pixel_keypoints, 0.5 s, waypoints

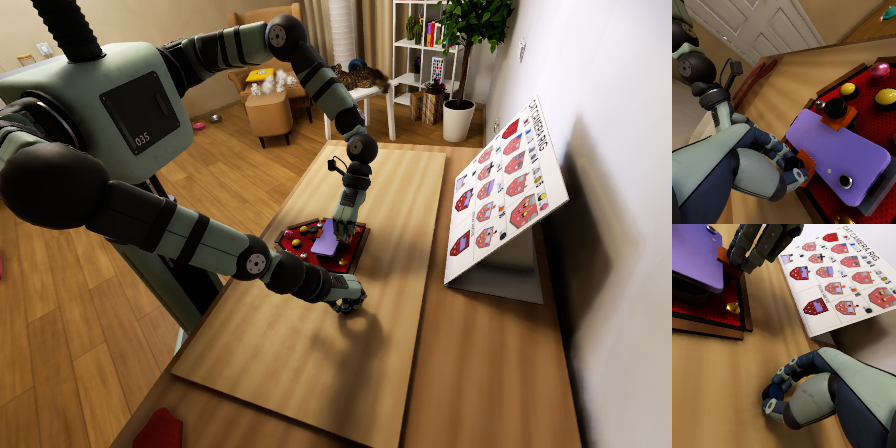R 20 169 652, 11 74 67, 93 -32 20, 17, tips 13 23 104, 20 53 105, 5 53 105, -8 36 47. L 25 22 760, 12 74 67, 44 -64 63, 14, tips 20 -26 104, 18 -54 106, 4 -51 104, -8 -36 47. Base. Camera 590, -11 -74 -66

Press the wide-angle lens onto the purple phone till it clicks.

R503564500503622502514617498t503524491i498487495m500489495r500500500 L504453501512508492506515509t493467483i499522491m500513493r500500500 B500500500
